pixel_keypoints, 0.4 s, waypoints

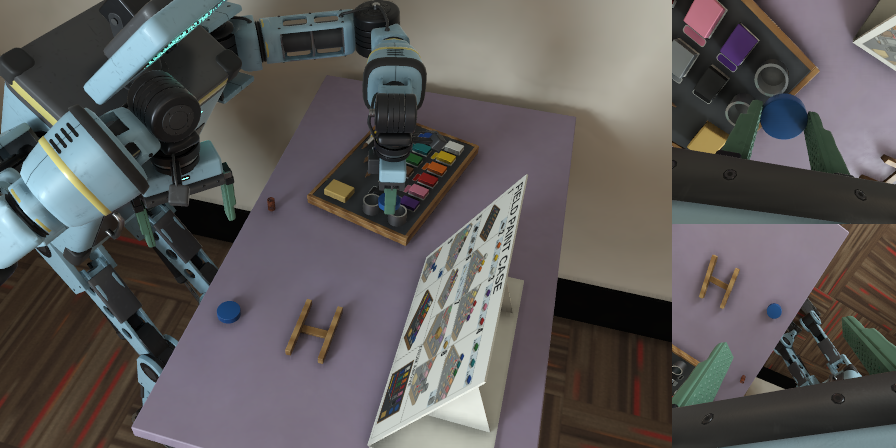R -212 -1 1033, 1 70 71, -90 32 -30, 110. L 106 -49 1397, 1 70 71, -5 71 -70, 42. Base. Camera 1060, -1 -70 -71

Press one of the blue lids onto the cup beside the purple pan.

R340404500 L565398521561479523560452518
